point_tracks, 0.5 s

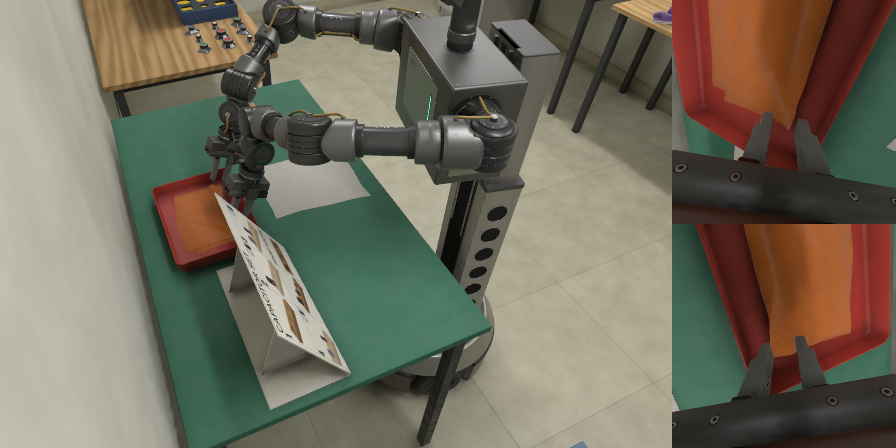R -354 -145 1506, -32 84 44, -81 0 -58, 27. L -272 -22 1389, -32 84 43, 81 1 58, 27. Base. Camera 1032, 0 -70 -71
0: (227.1, 139.2, 1.453)
1: (225.6, 175.8, 1.520)
2: (211.0, 174.9, 1.492)
10: (248.4, 177.4, 1.336)
11: (245.4, 215.3, 1.402)
12: (229.9, 214.9, 1.375)
base: (0.000, 0.000, 0.000)

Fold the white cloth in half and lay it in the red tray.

0: (250.0, 120.4, 1.450)
1: (254.5, 156.2, 1.529)
2: (237.0, 157.0, 1.503)
10: (269.7, 157.3, 1.327)
11: (273.4, 194.2, 1.407)
12: (254.7, 195.7, 1.381)
